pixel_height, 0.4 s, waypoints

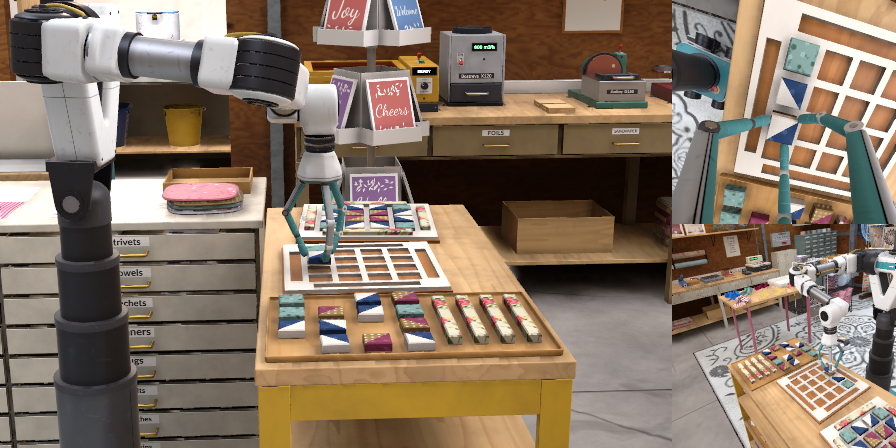R -34 556 1902, 0 100 0, 98 0 -20, 49, tips 0 -30 199, 28 15 199, -26 16 199. Base. Camera 605, 0 25 97, 100 1 0

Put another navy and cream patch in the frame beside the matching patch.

R319254044500500500485t500504498i492497498m507496499 B500500500
